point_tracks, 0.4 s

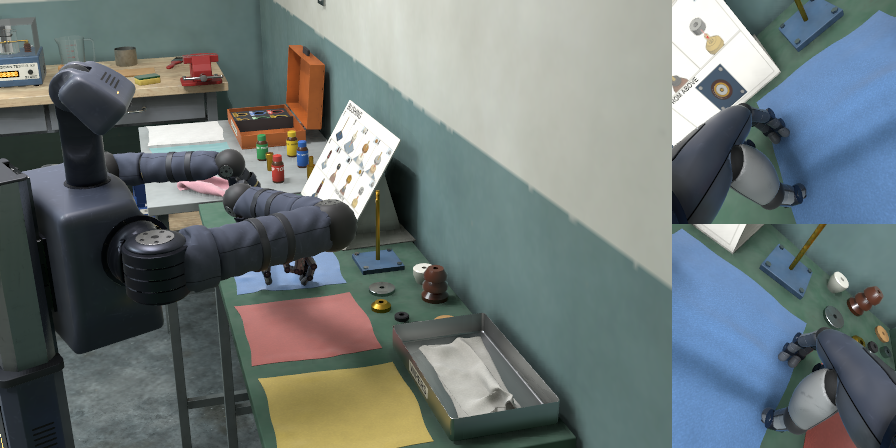R -110 121 1904, -5 92 39, 98 -3 20, 61, tips 15 9 124, 24 85 125, 6 85 125, -10 40 66, -21 39 60. L -153 46 2092, -4 95 32, -98 3 -21, 61, tips 15 -9 124, 24 -85 125, 6 -85 125, -10 -40 66, -21 -39 59. Base. Camera 843, -2 -93 -37
0: (286.9, 227.9, 1.857)
1: (267.0, 278.4, 1.895)
2: (303.4, 276.7, 1.912)
3: (0.015, 0.009, 0.124)
4: (0.024, 0.085, 0.125)
5: (0.006, 0.085, 0.125)
6: (-0.010, 0.040, 0.066)
7: (-0.021, 0.039, 0.060)
10: (273.2, 194.8, 2.054)
11: (255.8, 242.5, 2.084)
12: (288.7, 241.4, 2.101)
13: (0.015, -0.009, 0.124)
14: (0.024, -0.085, 0.125)
15: (0.006, -0.085, 0.125)
16: (-0.010, -0.040, 0.066)
17: (-0.021, -0.039, 0.059)
base: (0.000, 0.000, 0.000)

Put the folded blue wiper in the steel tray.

0: (286.8, 228.6, 1.857)
1: (267.0, 279.1, 1.896)
2: (303.2, 277.4, 1.913)
4: (0.024, 0.086, 0.125)
10: (273.2, 196.0, 2.055)
11: (256.0, 243.7, 2.086)
12: (288.7, 242.5, 2.103)
13: (0.015, -0.010, 0.124)
16: (-0.010, -0.040, 0.065)
